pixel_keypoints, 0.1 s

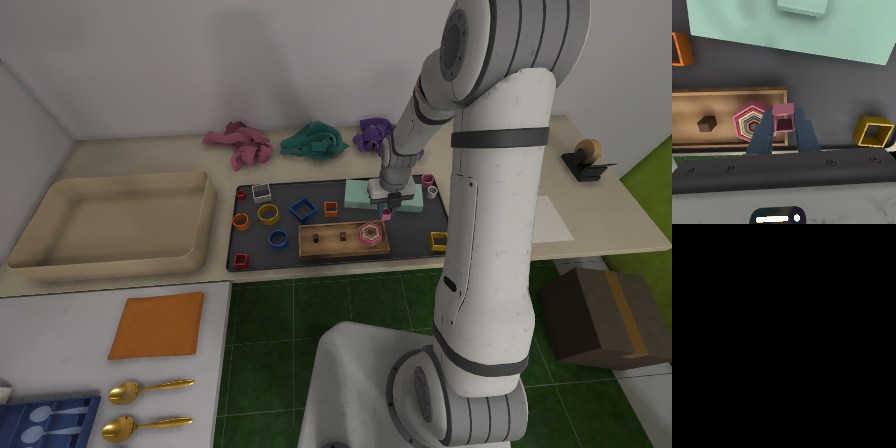R 139 -34 828, 1 55 83, 99 -12 7, 23. Camera 1559, 0 -56 -83

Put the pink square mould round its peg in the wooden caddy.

R535447486525490487536488486
